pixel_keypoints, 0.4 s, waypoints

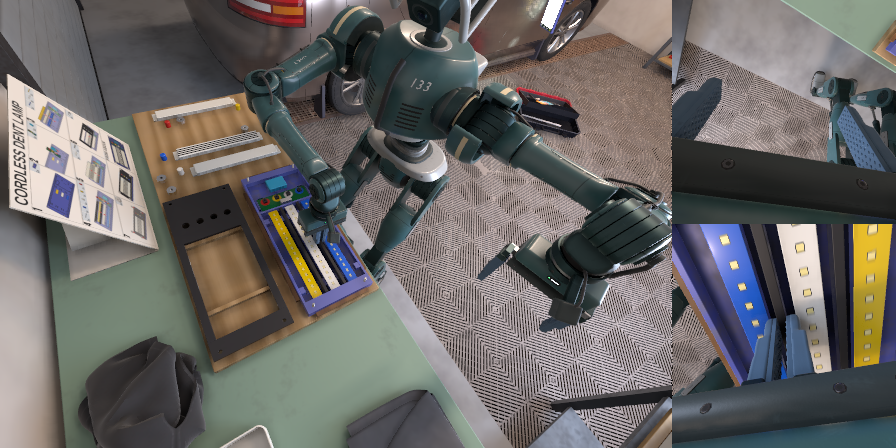R -44 36 823, -12 56 82, -87 34 -37, 7. L 305 126 525, -12 56 82, -69 -64 34, 110. Base. Camera 1564, 12 -56 -82

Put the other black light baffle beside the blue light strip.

R487480500485517499479522503 L728561499645569500712652500 B500500500
